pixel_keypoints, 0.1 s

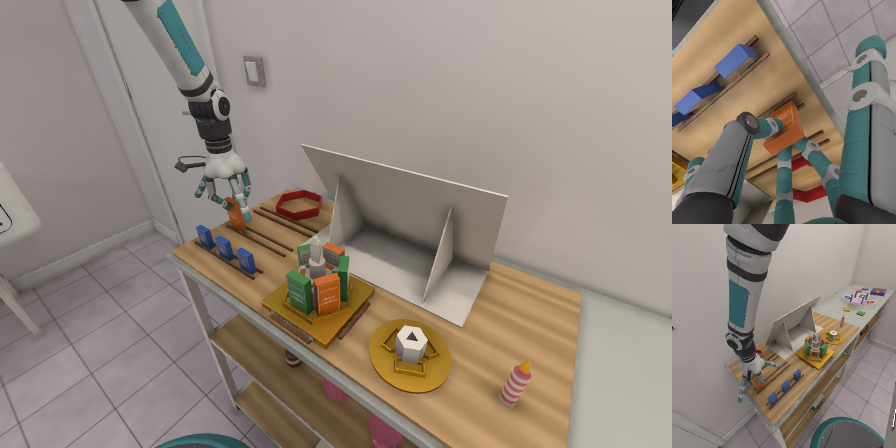R -280 -58 819, 2 83 55, 60 -45 66, 16, tips 0 -16 146, 106 -35 135, 9 13 146, -9 13 146, -107 -35 134. Base. Camera 497, -2 -83 -55

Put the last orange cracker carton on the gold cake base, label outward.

R386393480392460487399455476t500509495i496501504m497494496r502494498l506502505 B500500500
